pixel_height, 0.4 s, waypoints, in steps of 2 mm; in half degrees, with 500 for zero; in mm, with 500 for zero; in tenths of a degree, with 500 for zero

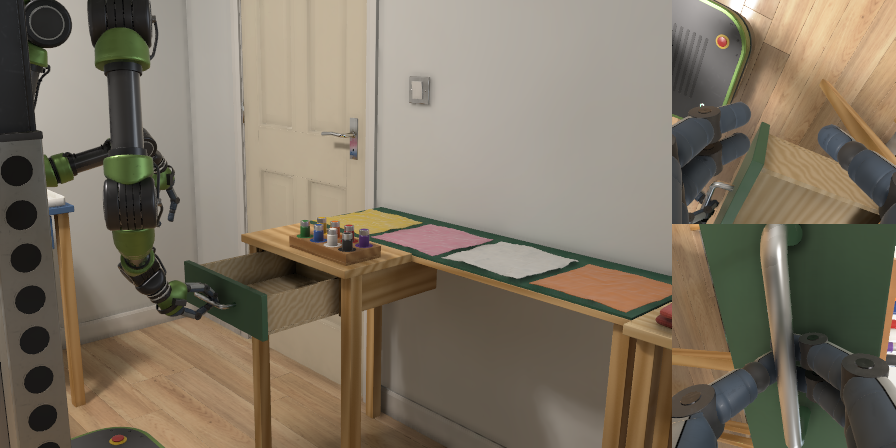R -320 646 1781, 74 29 61, 22 -96 19, 0, tips 0 -3 142, 12 0 145, -12 2 144. L -495 484 2025, 0 100 0, 50 0 87, 45, tips 0 32 146, 12 -30 147, -12 -30 147. Base. Camera 1337, 0 24 97, 100 0 0

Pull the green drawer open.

R207300347500499500500t500525483i500479487m500482489 L162218426500500500501t500500500i500501500m500501500 B500500500
